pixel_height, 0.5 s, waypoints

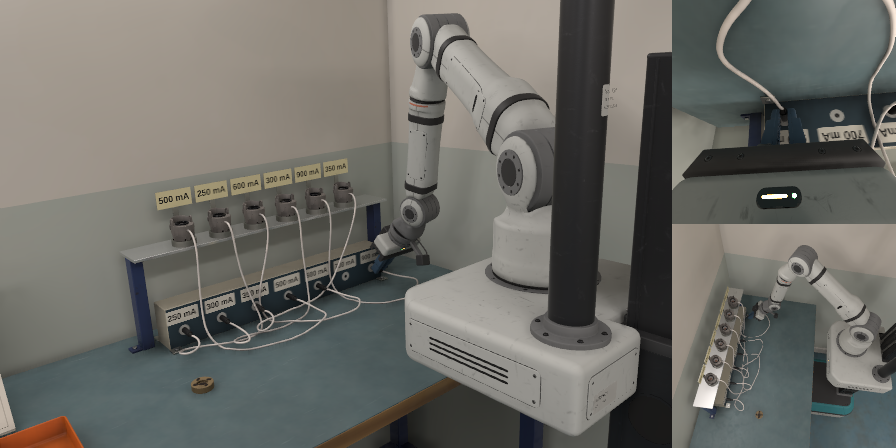R 81 499 1405, -40 77 50, -78 0 -62, 10. Camera 545, -1 26 96, 100 6 0

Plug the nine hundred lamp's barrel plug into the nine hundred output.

R374264046500500500490
